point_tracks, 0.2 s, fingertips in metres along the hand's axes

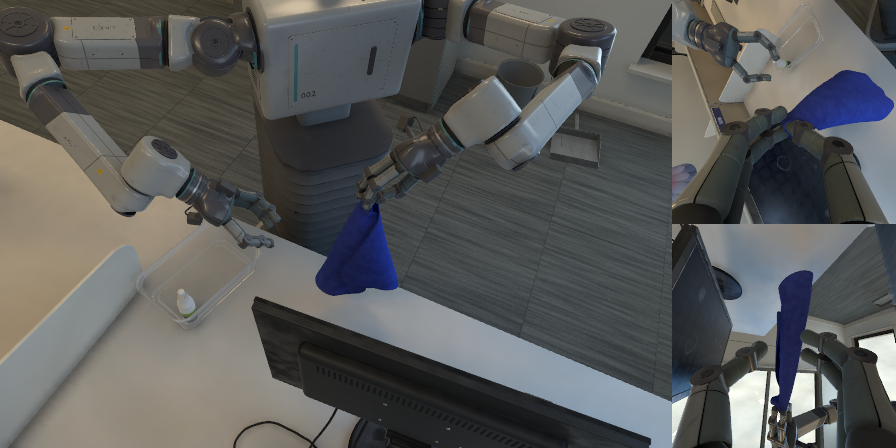R -127 12 953, 74 47 48, 2 -73 68, 36, tips 0 -27 145, 12 26 146, -12 26 146. L 55 -44 859, -70 53 48, 66 22 72, 0, tips 0 8 146, 12 -5 148, -12 -1 146. Camera 1080, 4 -61 -79
0: (211.9, 198.0, 0.895)
1: (265.3, 240.8, 0.934)
2: (268.6, 218.7, 0.972)
3 thumb: (0.000, -0.027, 0.145)
4 index: (0.012, 0.026, 0.146)
5 middle: (-0.012, 0.026, 0.146)
10: (423.3, 154.2, 0.802)
11: (371.2, 198.3, 0.867)
12: (363.9, 195.3, 0.852)
13 thumb: (0.000, 0.008, 0.146)
14 index: (0.012, -0.005, 0.148)
15 middle: (-0.012, -0.001, 0.146)

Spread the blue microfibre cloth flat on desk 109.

0: (222.4, 217.0, 0.945)
1: (275.5, 255.7, 0.972)
2: (280.4, 233.5, 1.009)
4 index: (0.012, 0.027, 0.146)
10: (423.8, 150.9, 0.791)
11: (380.2, 200.5, 0.864)
12: (372.6, 200.1, 0.850)
13 thumb: (0.000, -0.012, 0.137)
14 index: (0.012, 0.013, 0.140)
15 middle: (-0.012, 0.010, 0.140)
